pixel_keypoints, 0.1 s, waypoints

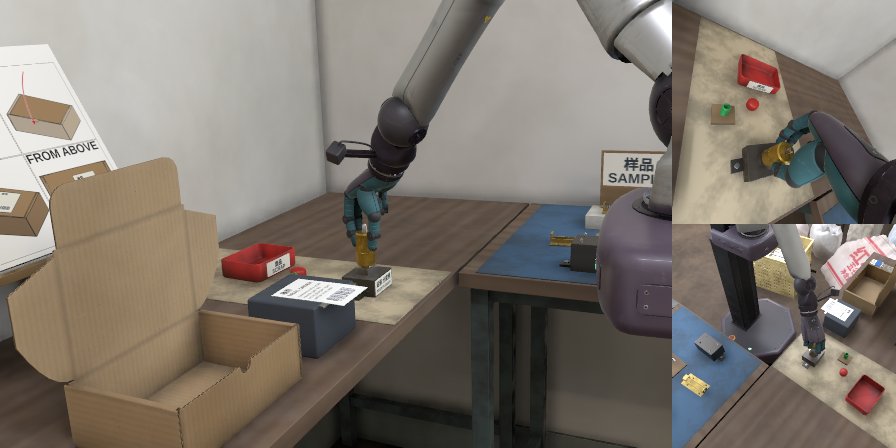R 49 27 1252, 6 97 25, -44 -20 87, 24, tips 14 25 124, 24 65 125, 6 64 125, -10 42 56, -22 42 51. Base. Camera 431, -6 -97 -25

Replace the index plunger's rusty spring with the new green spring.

R523417498535522513518523484t504525492i498488496m499489495r500501500l500500500 B500500500
